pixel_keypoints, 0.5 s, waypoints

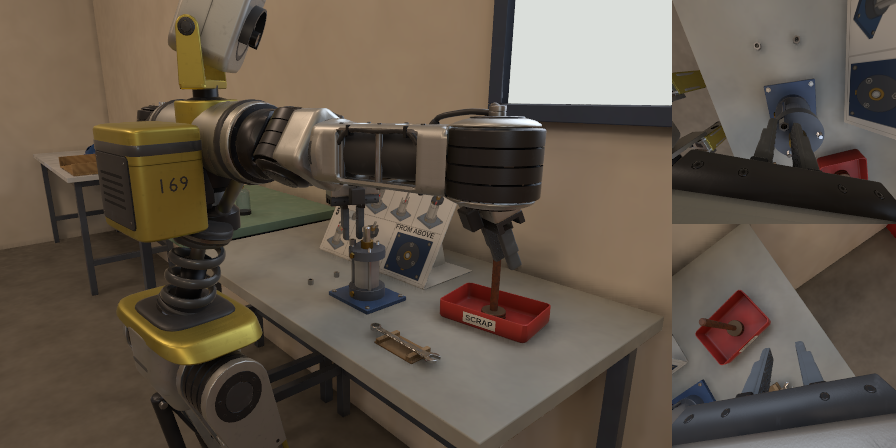R 282 55 818, 41 84 35, 27 25 -93, 32. L 38 22 1125, 2 97 26, 96 -9 26, 20. Base. Camera 473, -2 -96 -26

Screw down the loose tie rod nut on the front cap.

L515441502523516506508520498 B500500500
